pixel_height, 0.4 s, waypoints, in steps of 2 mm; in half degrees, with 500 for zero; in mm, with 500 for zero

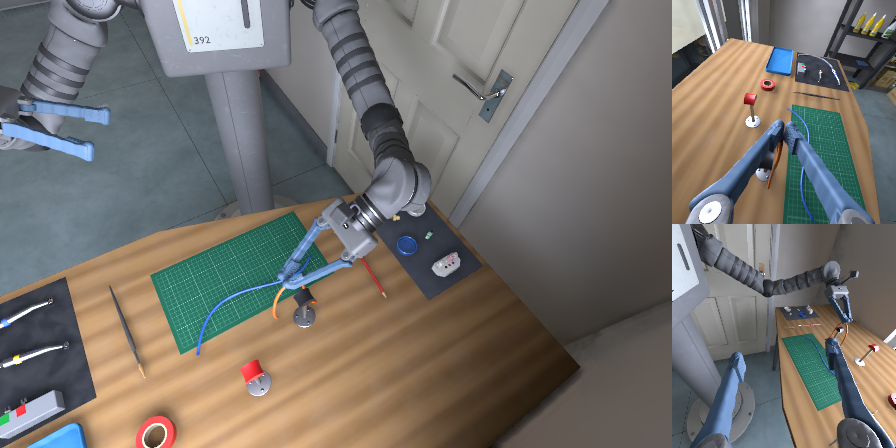R -397 487 491, 92 38 12, 24 -29 -93, 124. L -39 590 264, -71 53 -45, -54 -1 84, 1. Camera 1620, 6 84 54, 100 -7 0

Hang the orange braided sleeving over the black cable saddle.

L304288499500500500499
